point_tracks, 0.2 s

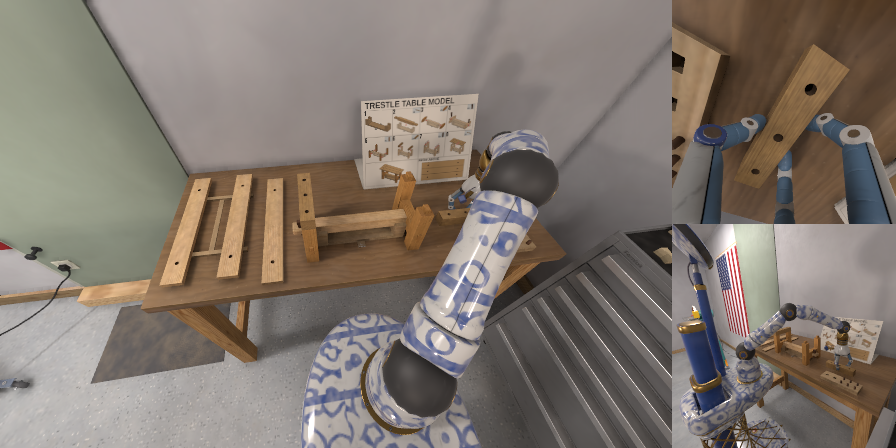R 432 -40 824, 0 63 78, -13 -77 63, 48, tips 0 -32 147, 27 17 147, -27 17 147. Base. Camera 642, 0 -63 -77
0: (479.7, 184.0, 0.731)
1: (468.1, 218.6, 0.803)
2: (458.9, 203.7, 0.845)
3: (0.000, -0.032, 0.147)
4: (0.027, 0.017, 0.147)
5: (-0.027, 0.017, 0.147)
base: (0.000, 0.000, 0.000)

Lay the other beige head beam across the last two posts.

0: (479.7, 184.1, 0.731)
1: (466.8, 216.6, 0.809)
2: (460.1, 205.7, 0.840)
3: (0.000, -0.020, 0.145)
4: (0.018, 0.009, 0.146)
5: (-0.020, 0.009, 0.146)
